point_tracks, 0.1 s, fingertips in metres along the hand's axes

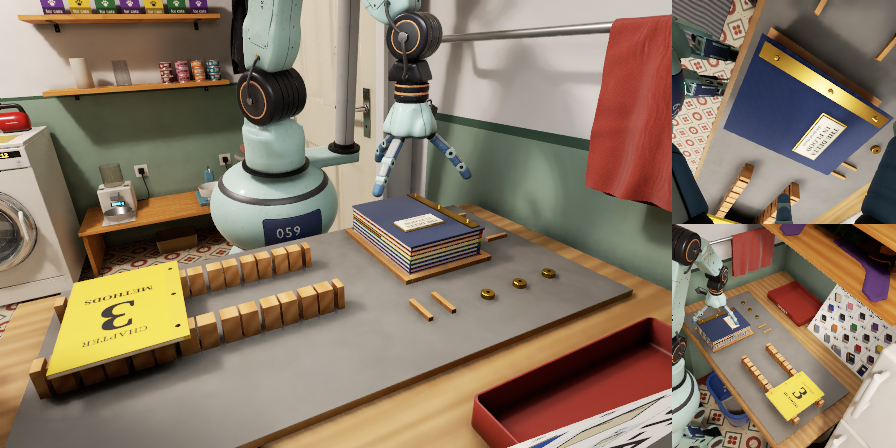R 136 -84 760, 3 90 44, 41 39 -82, 142, tips 0 -109 127, 95 55 129, -95 55 129. Base. Camera 363, -4 -92 -40
0: (409.2, 116.4, 0.707)
1: (384.4, 167.9, 0.827)
2: (431.3, 193.6, 0.693)
3 thumb: (0.000, -0.109, 0.127)
4 index: (0.095, 0.055, 0.129)
5 middle: (-0.095, 0.055, 0.129)
base: (0.000, 0.000, 0.000)

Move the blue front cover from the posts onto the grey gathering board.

0: (407.7, 126.4, 0.712)
1: (383.1, 176.1, 0.831)
2: (429.5, 203.3, 0.698)
3 thumb: (0.000, -0.106, 0.129)
4 index: (0.091, 0.052, 0.133)
5 middle: (-0.091, 0.053, 0.132)
